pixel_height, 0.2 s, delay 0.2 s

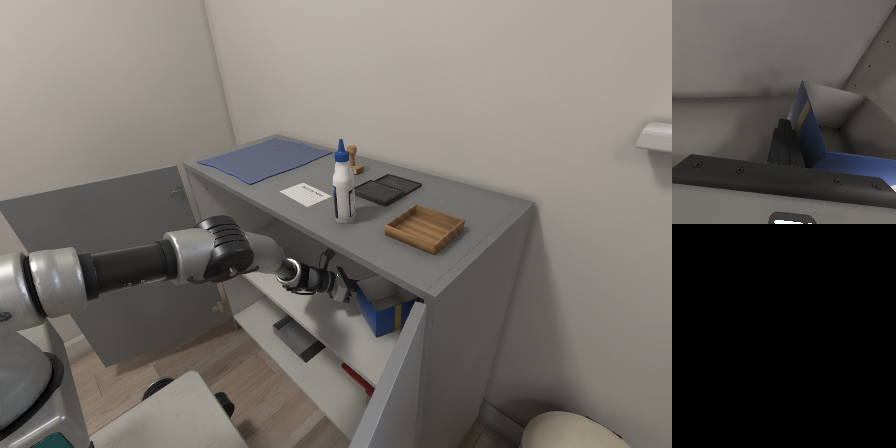R 87 705 774, 89 41 19, 26 -13 -96, 0. Camera 730, -4 51 86, 100 7 0

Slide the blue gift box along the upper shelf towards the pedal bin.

R391301025500516499500
